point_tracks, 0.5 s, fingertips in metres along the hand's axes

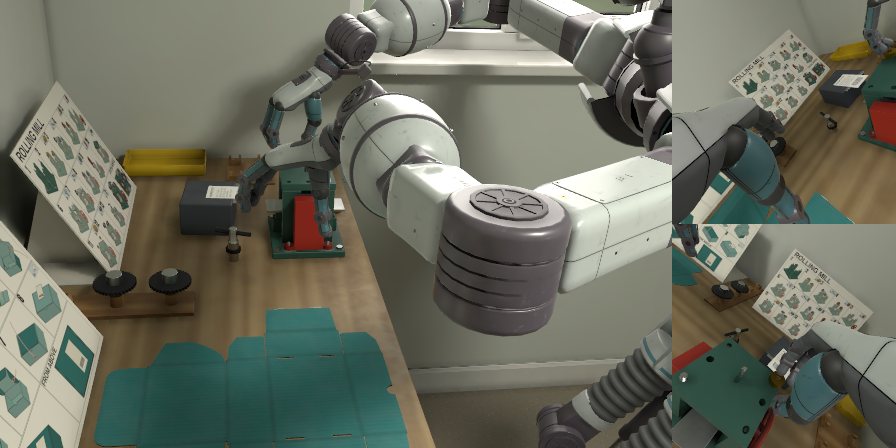R -93 -165 1540, -9 89 45, -95 6 -32, 28, tips 21 37 153, 34 88 154, 9 81 154. L -82 -18 1224, -17 85 51, 91 33 -24, 119, tips 21 13 152, 34 -129 154, 9 -130 155. Base. Camera 758, 5 -88 -47
0: (295.0, 90.3, 1.486)
1: (302.0, 144.8, 1.547)
2: (280.4, 145.4, 1.533)
3 thumb: (0.021, 0.037, 0.153)
4 index: (0.034, 0.088, 0.154)
5 middle: (0.009, 0.081, 0.154)
10: (296.7, 148.8, 1.164)
11: (323.8, 226.1, 1.208)
12: (249.8, 199.3, 1.241)
13 thumb: (0.021, 0.013, 0.152)
14 index: (0.034, -0.129, 0.154)
15 middle: (0.009, -0.130, 0.155)
base: (0.000, 0.000, 0.000)

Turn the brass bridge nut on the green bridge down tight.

0: (295.7, 92.9, 1.490)
1: (302.0, 146.9, 1.552)
2: (283.2, 147.8, 1.539)
3 thumb: (0.022, 0.041, 0.153)
4 index: (0.034, 0.091, 0.154)
5 middle: (0.009, 0.073, 0.154)
10: (297.8, 147.2, 1.165)
11: (324.7, 224.7, 1.209)
12: (250.7, 197.8, 1.242)
13 thumb: (0.021, 0.012, 0.153)
14 index: (0.033, -0.130, 0.154)
base: (0.000, 0.000, 0.001)
